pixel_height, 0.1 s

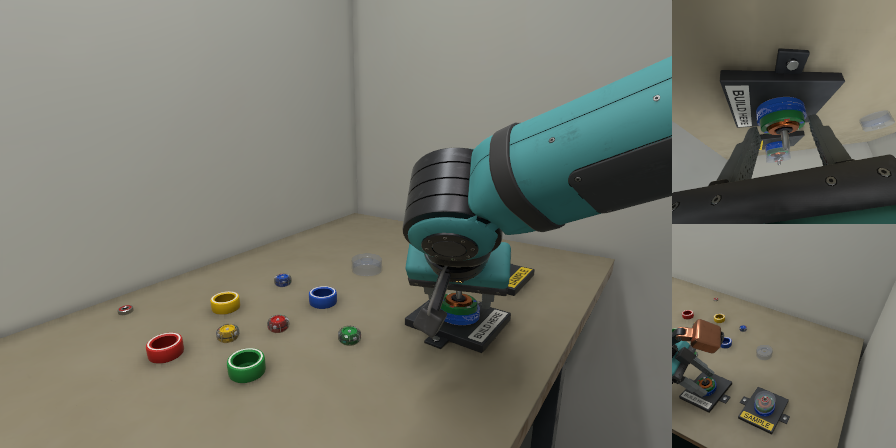R 157 258 504, 24 73 63, -94 0 35, 58. Base. Camera 300, -1 28 96, 100 4 0

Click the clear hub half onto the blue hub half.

R459288052500500500500 B500500500
